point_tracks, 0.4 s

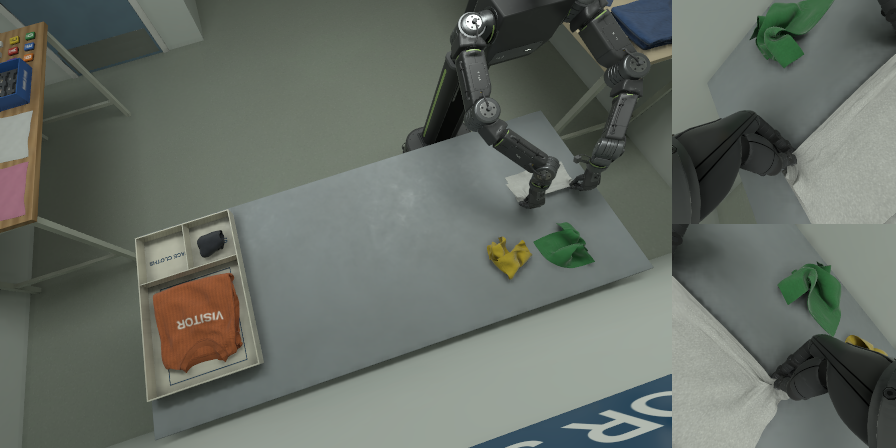R 774 -95 1227, -5 7 100, 39 92 -5, 0, tips 12 37 103, 19 43 106, 3 43 106, -10 38 102, -23 40 92. L 969 -158 1236, 0 6 100, -23 -97 5, 0, tips 15 -35 104, 18 -45 106, 3 -37 105, -10 -38 102, -23 -40 92. Base. Camera 1187, -7 -35 -93
0: (547.9, 194.8, 1.107)
1: (524.6, 197.4, 1.227)
2: (526.6, 201.9, 1.227)
3: (0.012, 0.037, 0.103)
4: (0.019, 0.043, 0.106)
5: (0.003, 0.043, 0.106)
6: (-0.010, 0.038, 0.102)
7: (-0.023, 0.040, 0.092)
10: (597.4, 178.3, 1.116)
11: (571.2, 181.9, 1.237)
12: (572.5, 186.7, 1.235)
13: (0.015, -0.035, 0.104)
14: (0.018, -0.045, 0.106)
15: (0.003, -0.037, 0.105)
16: (-0.010, -0.038, 0.102)
17: (-0.023, -0.040, 0.092)
base: (0.000, 0.000, 0.000)

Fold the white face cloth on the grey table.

0: (547.1, 193.1, 1.107)
1: (522.5, 193.7, 1.229)
2: (529.3, 206.9, 1.222)
3: (0.012, 0.011, 0.104)
4: (0.018, 0.066, 0.105)
5: (0.003, 0.066, 0.105)
6: (-0.011, 0.063, 0.102)
7: (-0.023, 0.067, 0.092)
10: (597.3, 176.2, 1.116)
11: (570.1, 178.0, 1.239)
12: (574.9, 191.5, 1.231)
13: (0.013, -0.011, 0.104)
14: (0.018, -0.067, 0.106)
15: (0.004, -0.067, 0.105)
16: (-0.011, -0.067, 0.103)
17: (-0.023, -0.067, 0.092)
